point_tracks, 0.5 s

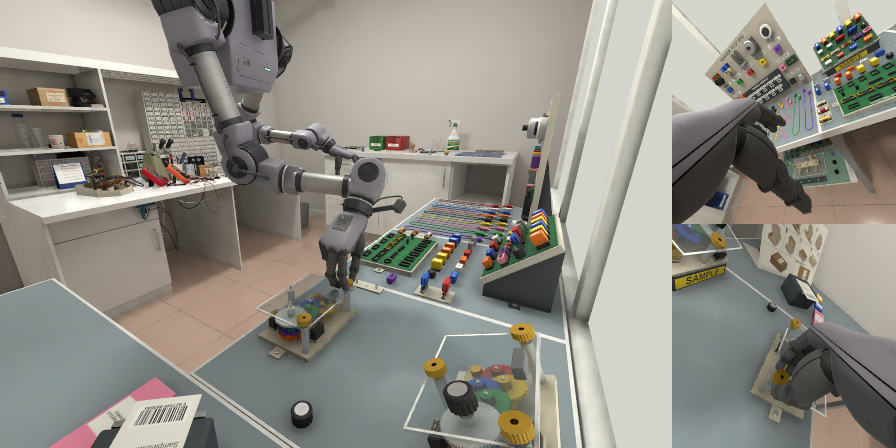R 23 116 626, 1 95 32, -59 26 -77, 19, tips 14 29 124, 22 64 126, 5 63 125, -12 43 55, -28 40 51. L 59 -187 1208, 25 94 25, -94 17 29, 96, tips 15 12 123, 26 -105 124, 5 -106 125, -16 -106 122, -40 -102 103. Base. Camera 391, -1 -95 -31
0: (346.4, 224.3, 0.588)
1: (351.5, 275.4, 0.641)
2: (340.8, 283.1, 0.611)
3: (0.014, 0.029, 0.124)
4: (0.022, 0.064, 0.126)
5: (0.005, 0.063, 0.125)
6: (-0.012, 0.043, 0.055)
7: (-0.028, 0.040, 0.051)
10: (342.7, 146.2, 1.177)
11: (336.2, 179.2, 1.225)
12: (363.9, 173.0, 1.191)
13: (0.015, 0.012, 0.123)
14: (0.026, -0.105, 0.124)
15: (0.005, -0.106, 0.125)
16: (-0.016, -0.106, 0.122)
17: (-0.040, -0.102, 0.103)
base: (0.000, 0.000, 0.000)

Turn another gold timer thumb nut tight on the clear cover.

0: (347.4, 223.6, 0.588)
1: (342.3, 273.5, 0.647)
2: (352.8, 283.8, 0.605)
3: (0.015, 0.023, 0.124)
4: (0.022, 0.070, 0.126)
5: (0.005, 0.069, 0.125)
6: (-0.012, 0.042, 0.057)
7: (-0.028, 0.039, 0.053)
10: (342.8, 146.2, 1.177)
11: (336.3, 179.3, 1.224)
12: (364.1, 173.0, 1.190)
